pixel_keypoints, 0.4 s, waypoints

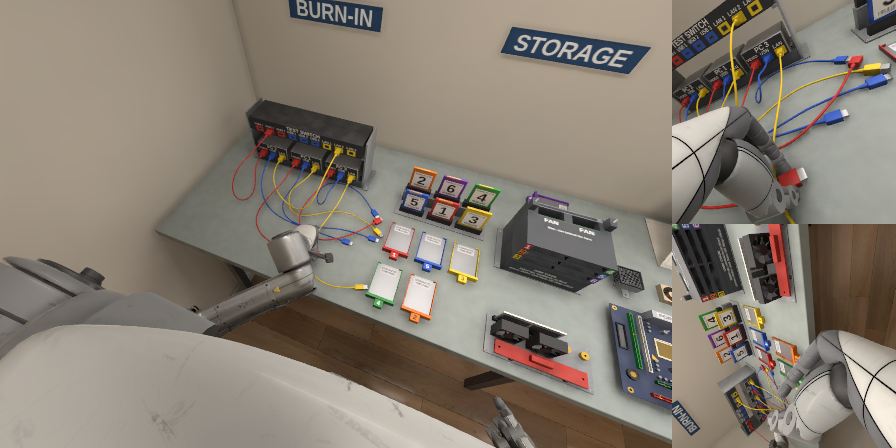R 275 307 454, -43 -87 23, 22 14 96, 9, tips 16 33 135, 16 68 135, 7 47 80, -11 44 71. L -64 85 835, 9 57 81, -6 82 -57, 5, tips 16 -34 134, 17 -65 135, 7 -47 76, -11 -44 67. Base. Head 22 55. Camera 747, 0 -57 -82

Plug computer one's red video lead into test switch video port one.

R711880500669784505663773495t500500499i500500500m500500500r500500500 L466506494473542498473535492t502481494i503517494m500500495r500499495 B500500500
